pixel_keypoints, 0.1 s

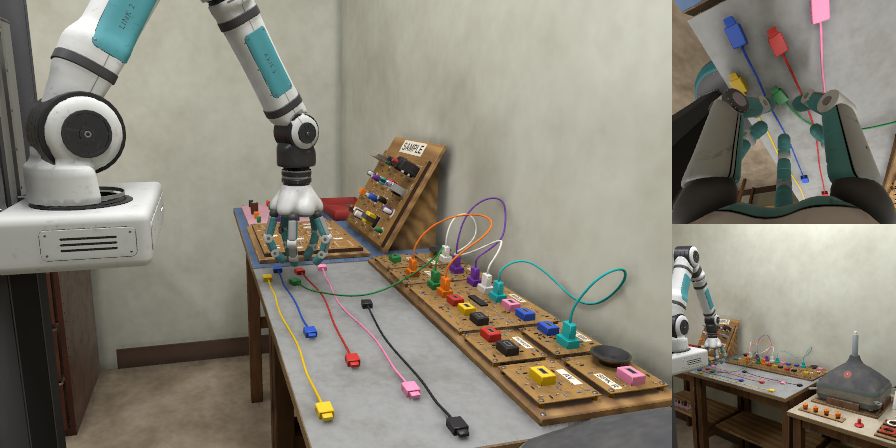R -80 65 1116, -1 97 23, 52 20 -83, 53, tips 0 -30 147, 29 -10 146, 26 36 147, -17 24 146, -29 -10 147. Base. Camera 373, 0 -98 -22

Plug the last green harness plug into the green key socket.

R460460500453540497468551503t500500500i501500501m493490500r500500500l500500500 B500500500
